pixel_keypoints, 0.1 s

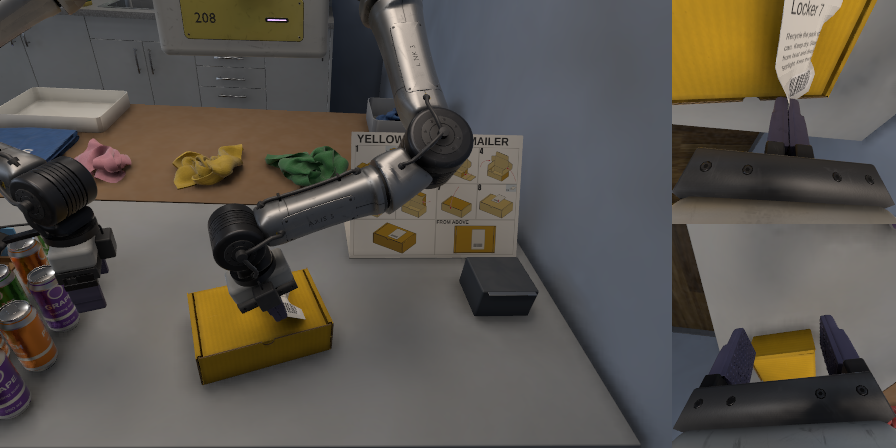R -383 96 657, -6 81 59, -36 -57 74, 70. L -99 141 705, 24 71 66, 90 -41 12, 0. Base. Camera 664, 6 -81 -59

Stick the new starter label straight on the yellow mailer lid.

R233497501 L412569517438636513427643512 B500500500
